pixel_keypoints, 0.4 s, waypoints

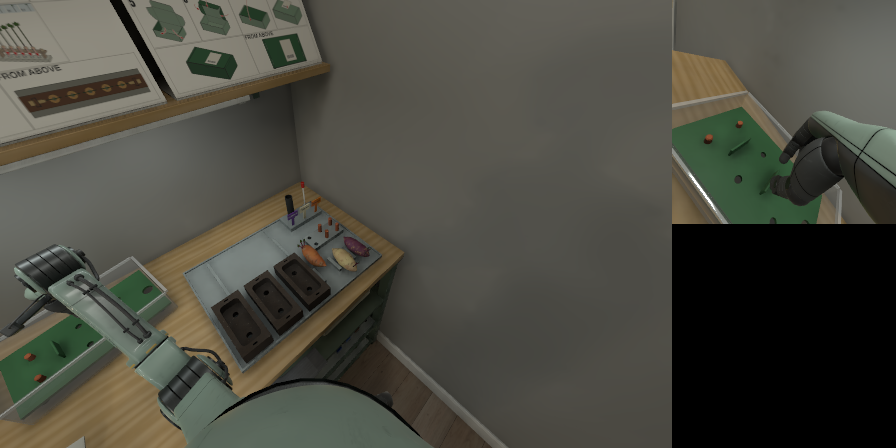R -645 218 642, -5 69 72, -94 -28 21, 11, tips 20 35 148, 21 78 150, 8 52 89, -13 48 80. Base. Camera 748, 0 -70 -71

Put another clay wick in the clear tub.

R283549582313593569304584576t500500500i500500500m500500500r500501500 B500500500
